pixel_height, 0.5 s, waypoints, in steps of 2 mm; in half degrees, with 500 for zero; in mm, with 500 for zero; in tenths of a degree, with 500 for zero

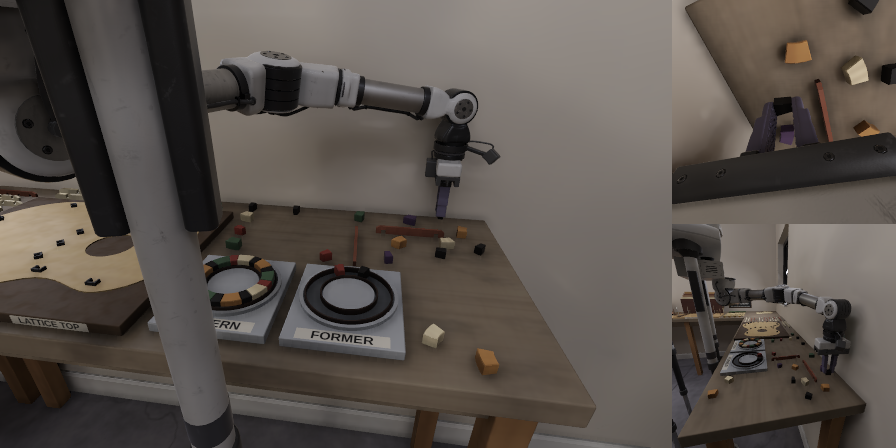R 247 310 732, 1 100 0, -22 0 -98, 20. Base. Camera 1220, 1 44 90, 100 -2 0

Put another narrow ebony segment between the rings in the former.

R423216467500541500480 B500500500
